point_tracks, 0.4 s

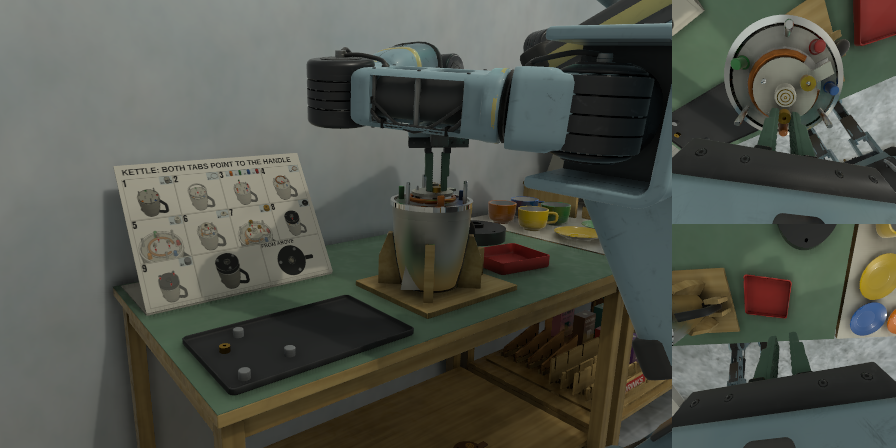R 468 -196 1226, 1 97 22, 71 -17 69, 16. L 196 -77 1029, 2 98 22, 100 1 -10, 16. Base. Camera 395, 0 -97 -23
0: (540.6, 85.3, 1.199)
1: (533.3, 139.1, 1.214)
2: (540.1, 138.2, 1.238)
10: (437.2, 120.9, 1.002)
11: (445.0, 183.6, 1.027)
12: (426.2, 183.6, 1.031)
base: (0.000, 0.000, 0.000)

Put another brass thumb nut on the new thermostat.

0: (540.7, 85.5, 1.199)
1: (533.4, 139.3, 1.214)
2: (540.2, 138.4, 1.239)
10: (437.3, 120.9, 1.002)
11: (448.7, 184.2, 1.018)
12: (422.9, 183.0, 1.040)
